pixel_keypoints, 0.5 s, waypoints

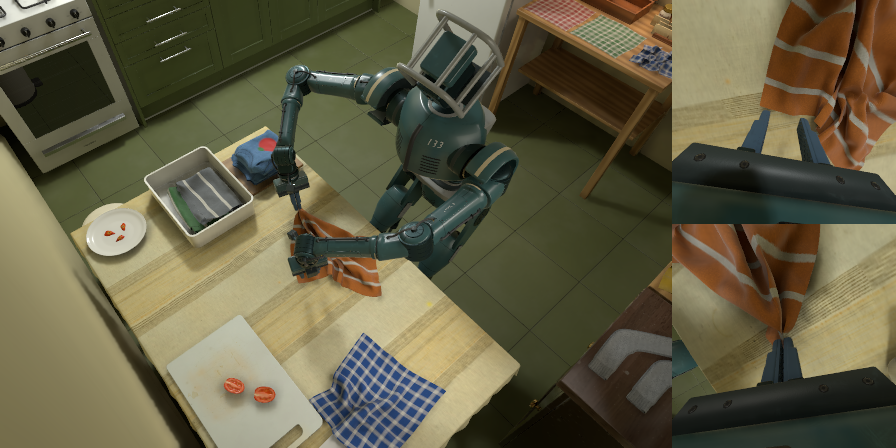R -136 -63 1728, 16 76 63, -92 34 -18, 3. L -83 151 1549, 0 41 91, 94 -30 14, 39. Base. Camera 2180, 1 -58 -82

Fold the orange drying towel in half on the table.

R453430500465469501457474500 L464550514476566513458574514
